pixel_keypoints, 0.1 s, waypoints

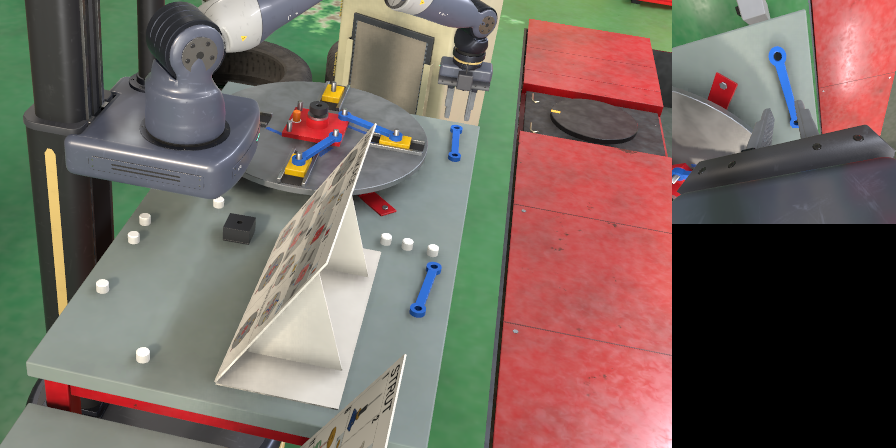R 269 -246 2081, -10 82 57, 99 16 -5, 32. Base. Camera 1011, 9 -83 -56

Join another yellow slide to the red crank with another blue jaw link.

R631262502609333502635338501 B500500500
